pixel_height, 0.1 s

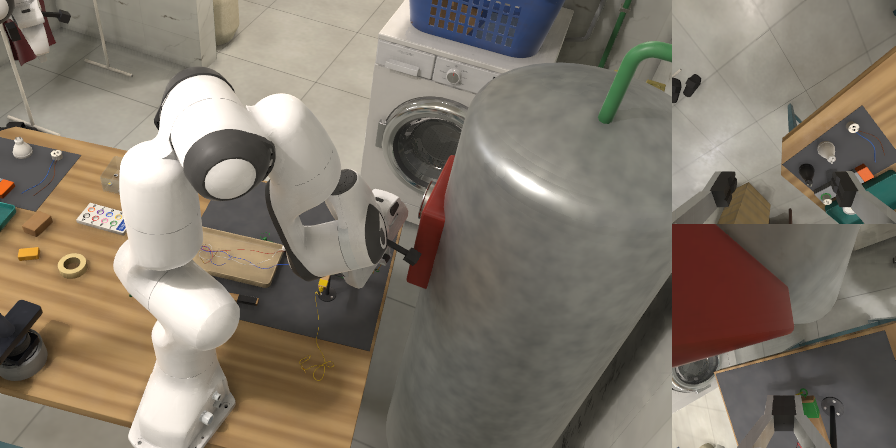R 178 1049 926, 41 90 16, -51 37 -78, 0. L -735 991 1563, 4 100 5, 55 2 -83, 80. Camera 1218, 5 72 70, 100 -7 0

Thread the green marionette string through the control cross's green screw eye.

R383257167 L036047227
